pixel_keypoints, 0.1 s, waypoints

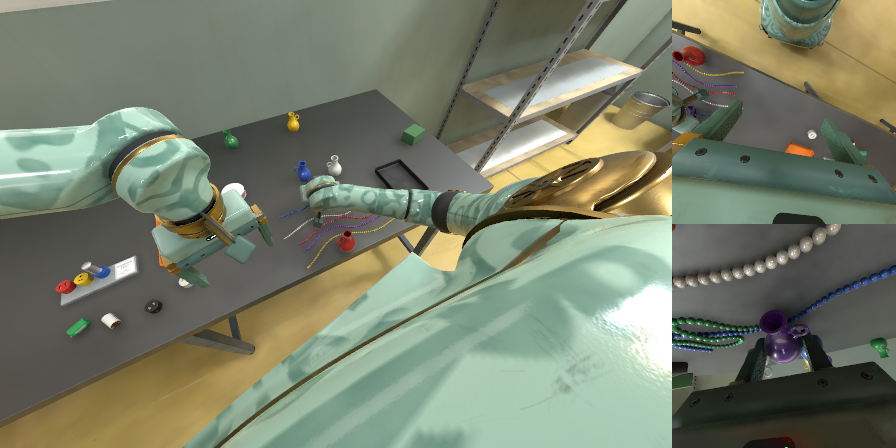R -59 -113 738, -13 -20 97, -98 14 -11, 47. L -170 59 382, 0 55 83, -78 52 -35, 110. Camera 577, 0 -55 -83

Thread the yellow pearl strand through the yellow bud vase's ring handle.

R484450497490446497472449498 L365489501
